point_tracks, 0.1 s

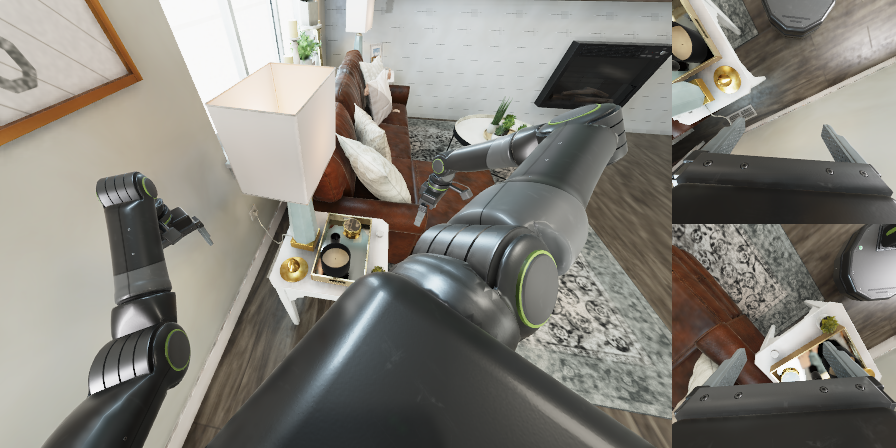R 322 -39 804, 0 65 76, -66 57 -49, 110. L -381 79 569, 0 65 76, -66 57 -49, 110. Camera 1554, 0 -65 -76
0: (436.2, 186.0, 0.713)
1: (432.8, 202.6, 0.836)
2: (416.1, 222.3, 0.772)
10: (156.7, 223.2, 0.478)
11: (158.4, 271.4, 0.537)
12: (209.1, 238.6, 0.601)

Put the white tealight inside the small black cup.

0: (436.0, 186.2, 0.713)
1: (432.7, 202.7, 0.836)
2: (415.9, 222.5, 0.772)
10: (156.4, 223.2, 0.478)
11: (158.2, 271.4, 0.537)
12: (208.9, 238.6, 0.601)
